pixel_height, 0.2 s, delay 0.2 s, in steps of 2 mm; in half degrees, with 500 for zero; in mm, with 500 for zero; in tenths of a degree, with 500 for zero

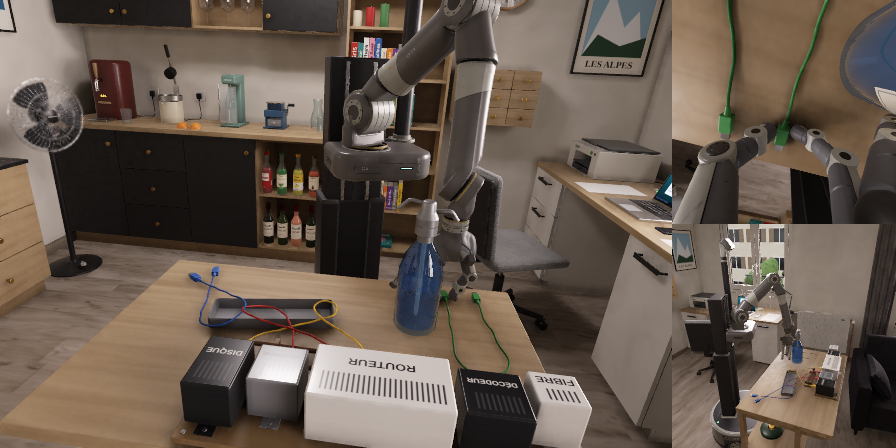R 296 530 925, 2 100 3, -99 2 -11, 18, tips 0 -22 176, 30 123 159, 0 19 178, -30 125 157. Base. Camera 1354, 1 36 93, 100 -4 0

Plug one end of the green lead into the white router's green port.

R444293410500500500482t500517493i500499500m500476490r500497502 B500500500
